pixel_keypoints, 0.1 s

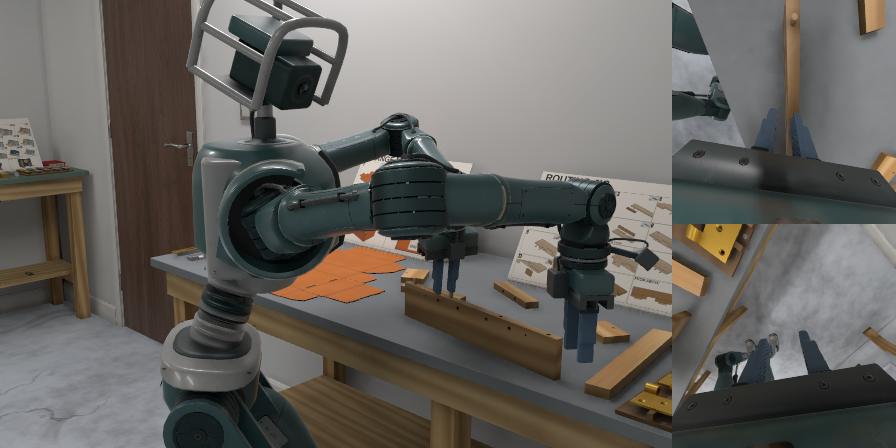R 343 174 1052, 1 98 20, 5 20 -98, 41. L 219 127 1501, -2 93 36, 95 -10 30, 20. Base. Camera 542, -1 -98 -21

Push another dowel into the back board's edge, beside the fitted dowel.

R745560500733670500748694500 L613513502617593501597596500 B500500500
